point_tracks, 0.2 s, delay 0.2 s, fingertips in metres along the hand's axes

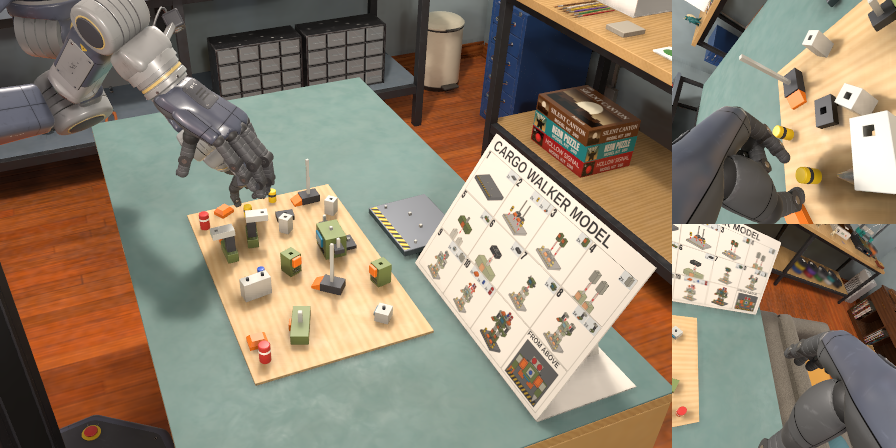R -146 -65 951, 0 81 58, 97 14 -20, 96, tips 15 -12 123, 21 106 124, 4 106 125, -13 107 122, -28 104 102. L -189 -57 1547, -16 67 73, -75 39 -53, 17, tips 15 -24 125, 15 -68 125, 6 -44 74, -10 -40 66, -21 -39 59. Base. Camera 914, -1 -81 -59
0: (213.9, 89.4, 0.881)
1: (182.3, 168.1, 0.963)
2: (265.3, 179.3, 0.940)
3 thumb: (0.015, -0.012, 0.123)
4 index: (0.021, 0.106, 0.124)
5 middle: (0.004, 0.106, 0.125)
6 ring: (-0.013, 0.107, 0.122)
7 little: (-0.028, 0.104, 0.102)
10: (250.6, 154.9, 1.460)
11: (239.1, 199.6, 1.537)
12: (253.1, 193.2, 1.557)
13 thumb: (0.015, -0.024, 0.125)
14 index: (0.015, -0.068, 0.125)
15 middle: (0.006, -0.044, 0.074)
16 ring: (-0.010, -0.040, 0.066)
17 little: (-0.021, -0.039, 0.059)
base: (0.000, 0.000, 0.000)

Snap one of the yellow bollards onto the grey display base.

0: (214.2, 89.4, 0.881)
1: (182.4, 168.1, 0.963)
2: (265.5, 179.3, 0.940)
10: (251.1, 166.3, 1.475)
11: (239.5, 210.0, 1.552)
12: (253.7, 203.4, 1.573)
13 thumb: (0.014, -0.024, 0.124)
14 index: (0.016, -0.069, 0.125)
17 little: (-0.021, -0.039, 0.058)
